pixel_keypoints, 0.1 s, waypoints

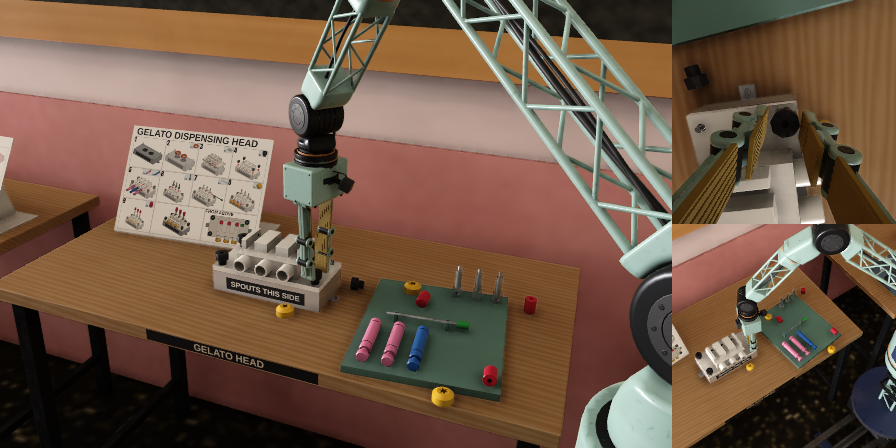R -45 90 1439, -2 92 40, -60 31 -74, 37. Base. Camera 765, 2 -92 -40

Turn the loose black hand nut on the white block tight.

R479484500484553499472565501 B501500500
